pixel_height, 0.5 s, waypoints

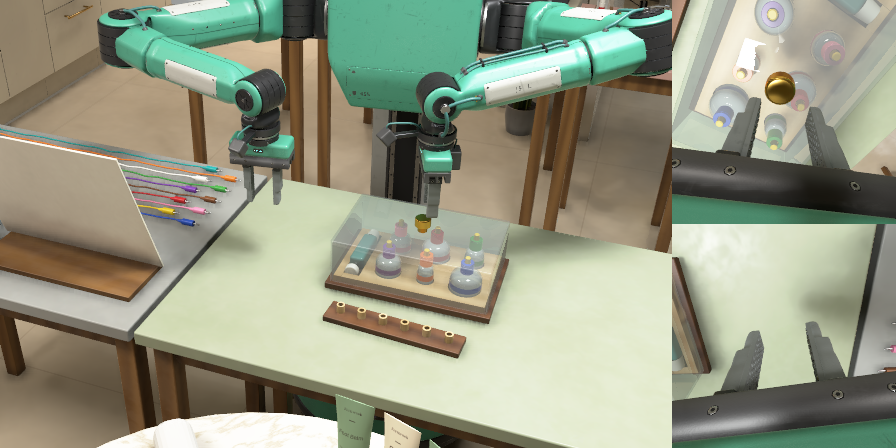R -125 818 1399, 1 100 0, -98 1 20, 40. L 183 798 1343, 0 100 0, -1 0 100, 42. Base. Camera 959, 1 53 85, 100 -1 0

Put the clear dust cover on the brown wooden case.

R264194142500500500500 L466171210500500500500 B500500500
